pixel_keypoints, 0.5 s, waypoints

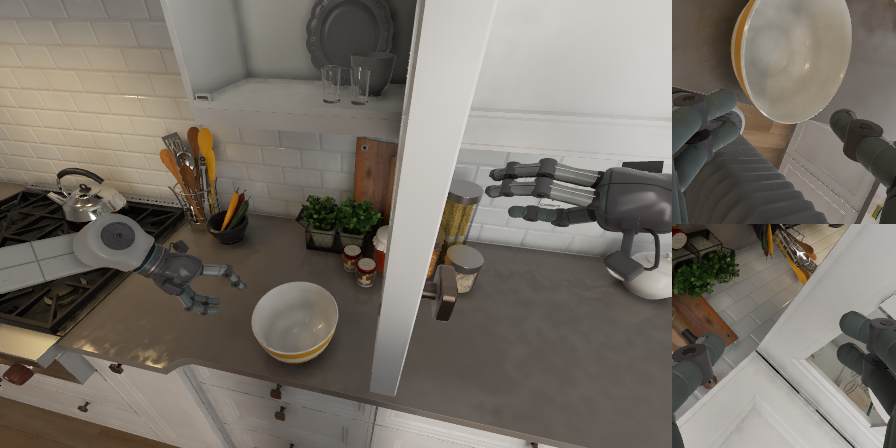R 235 -35 393, -68 -11 72, -66 -35 -67, 76, tips 0 -49 146, 12 44 147, -12 44 147. L -235 152 626, 58 53 62, 78 -58 -23, 61, tips 0 40 146, 12 -39 147, -12 -39 147. Camera 1642, 0 -81 -59

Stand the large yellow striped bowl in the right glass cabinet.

R728431602634446562614408595t500506500i500491500m500491500 L358595615418604588396638593t500500500i500499500m500499500
